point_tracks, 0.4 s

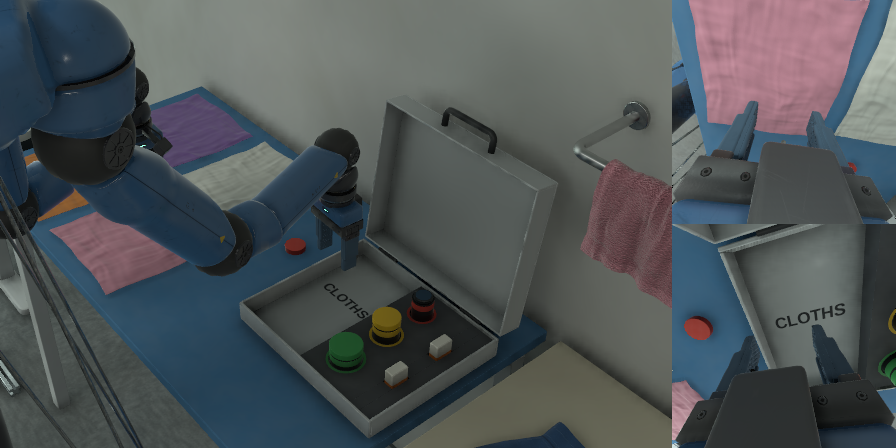R 1 51 1745, 0 80 61, 59 49 -64, 64. L -378 -73 1853, 0 80 61, 81 -35 47, 60. Base. Camera 1198, 0 -79 -61
0: (335.9, 198.1, 1.672)
1: (322.5, 239.4, 1.772)
2: (349.4, 262.8, 1.718)
10: (133.9, 133.6, 1.780)
11: (160.0, 179.1, 1.871)
12: (123.0, 192.8, 1.834)
base: (0.000, 0.000, 0.000)

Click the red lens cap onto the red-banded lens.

0: (329.8, 193.0, 1.690)
1: (316.9, 233.9, 1.791)
2: (343.3, 257.0, 1.737)
10: (133.8, 133.6, 1.780)
11: (159.9, 179.1, 1.871)
12: (122.9, 192.8, 1.834)
